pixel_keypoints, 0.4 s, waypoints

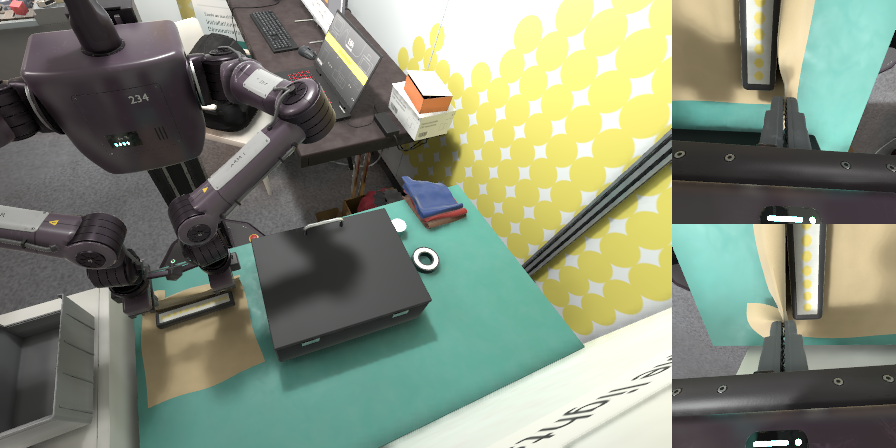R -436 184 780, -15 50 85, 35 83 -43, 1. L -277 143 833, -10 48 87, -36 -83 42, 2. Base. Camera 848, 6 -58 -82

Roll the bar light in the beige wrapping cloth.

R300610487318627489319635493 L383569492392586495394602491 B500500500
